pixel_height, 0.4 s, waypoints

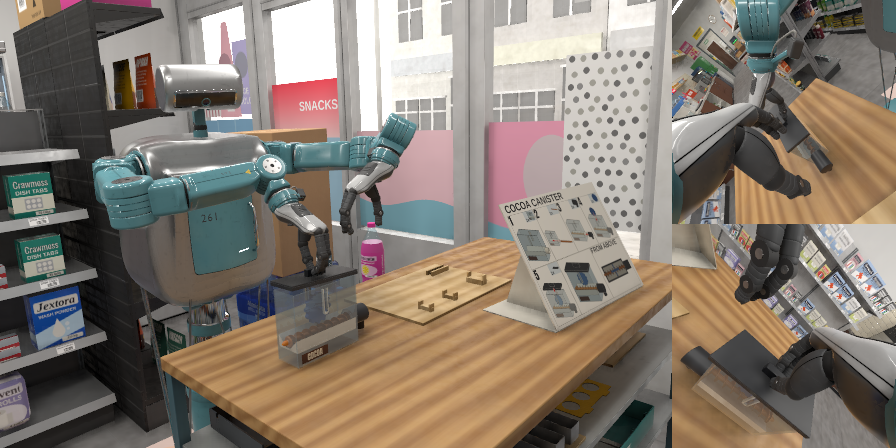R -61 314 1061, 3 100 -8, 70 -8 -71, 7, tips 16 37 124, 22 59 125, 5 59 125. L 47 249 1165, 0 100 0, 76 0 65, 79, tips 15 0 124, 22 -94 126, 4 -94 126. Base. Camera 493, -1 21 98, 100 5 0

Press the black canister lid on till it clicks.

R313269175499500500493t502515494i499492497m500495498 L362223244500500500501t500501500i500500500m500500500 B500500500
